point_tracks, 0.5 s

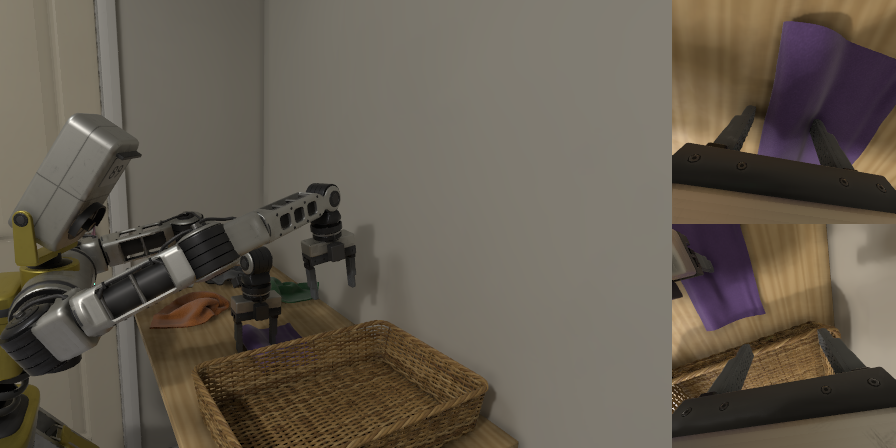R -6 143 1011, 11 95 29, 87 -23 44, 85. L -194 289 1088, -4 98 21, 88 -7 48, 72. Base. Camera 532, 4 -98 -21
0: (326.5, 236.1, 0.977)
1: (311.6, 293.1, 0.988)
2: (352.2, 279.7, 1.034)
10: (255.2, 295.3, 1.063)
11: (273.0, 338.3, 1.110)
12: (236.5, 345.7, 1.066)
base: (0.000, 0.000, 0.000)

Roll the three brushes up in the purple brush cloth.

0: (326.5, 236.1, 0.977)
1: (311.7, 293.2, 0.988)
2: (352.2, 279.7, 1.034)
10: (255.2, 295.3, 1.063)
11: (272.3, 338.4, 1.109)
12: (237.4, 345.5, 1.067)
